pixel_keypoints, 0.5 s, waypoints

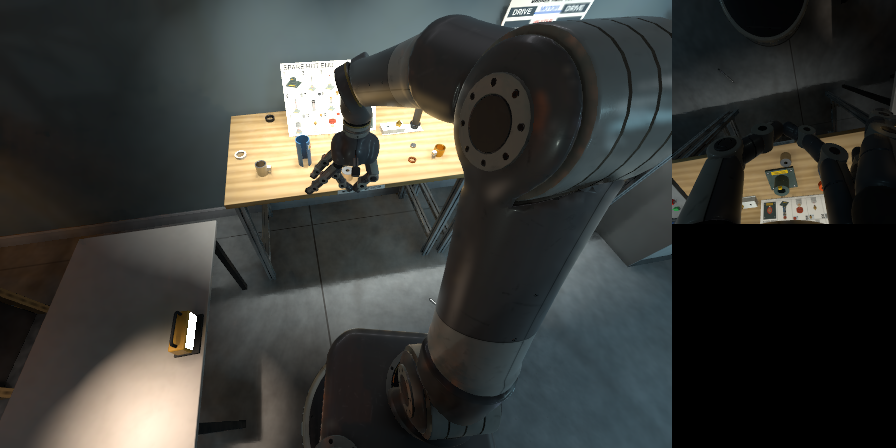R 45 -106 738, 0 57 82, -100 -7 5, 0, tips 0 -13 175, 30 114 166, 0 7 178, -30 110 168. Base. Head 4 55. Camera 1616, 0 -58 -82

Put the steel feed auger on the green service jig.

R518389499528442497503440501t500464508i500490506m500535506r500491505 B500500500
